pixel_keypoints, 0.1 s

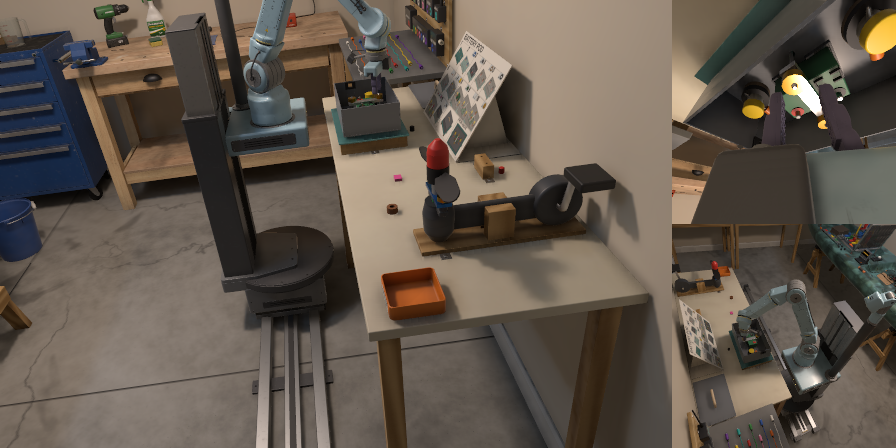R 136 -447 1778, 9 85 52, -33 52 -79, 33. Base. Camera 1539, -11 -85 -52

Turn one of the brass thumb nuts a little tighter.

R540244505543296505541304504
